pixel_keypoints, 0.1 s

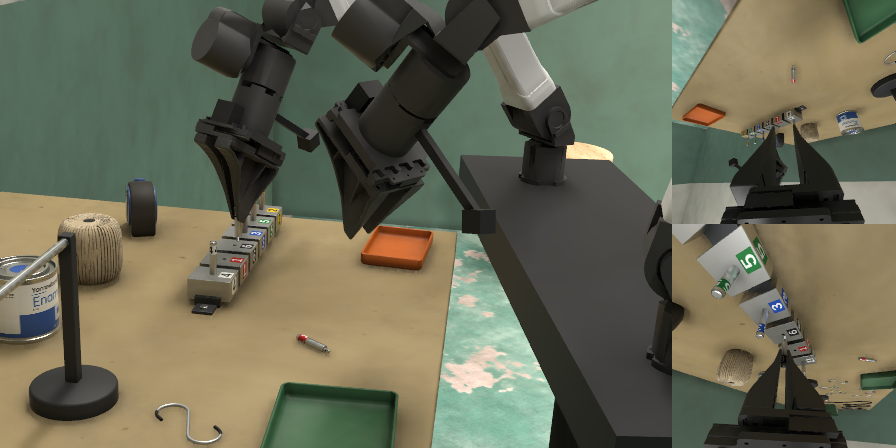R -118 -15 1235, -34 94 -9, 78 23 -58, 7. L 26 1 999, -48 58 66, -70 20 -69, 24. Camera 461, 4 -95 -32

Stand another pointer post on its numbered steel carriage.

R437349500397479498408485501 L589388500510507500539494500
